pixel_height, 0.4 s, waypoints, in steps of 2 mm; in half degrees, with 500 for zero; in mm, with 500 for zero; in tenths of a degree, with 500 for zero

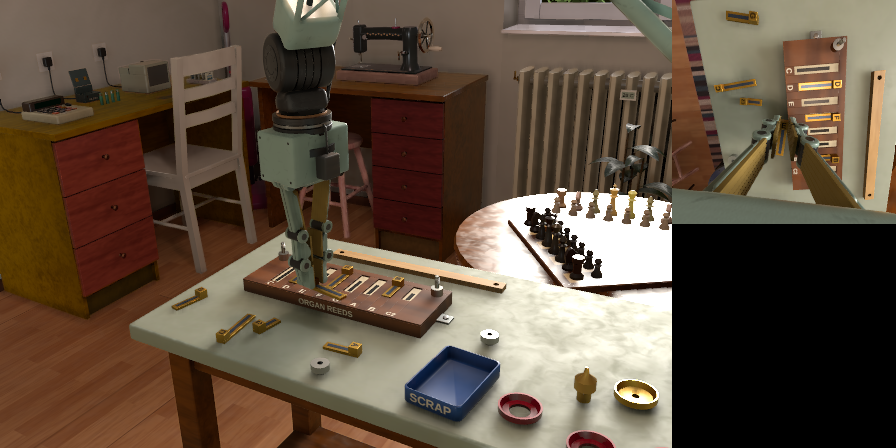R -60 487 1009, 0 100 -1, 69 1 72, 15. Base. Camera 1326, -2 37 93, 100 4 0

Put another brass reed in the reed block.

R318258420501571500493 B500500500
